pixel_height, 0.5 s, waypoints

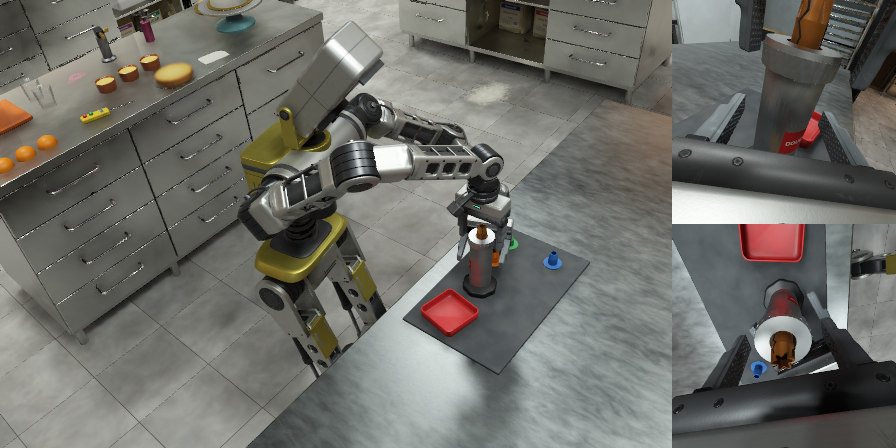R 215 987 1068, 0 100 0, -77 0 64, 82. L 215 1052 1067, -36 9 -93, -93 0 36, 85. Base. Camera 1157, -8 65 76, 99 12 0

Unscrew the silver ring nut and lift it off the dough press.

R480238166500500500500 L478263103500500500500 B500500500
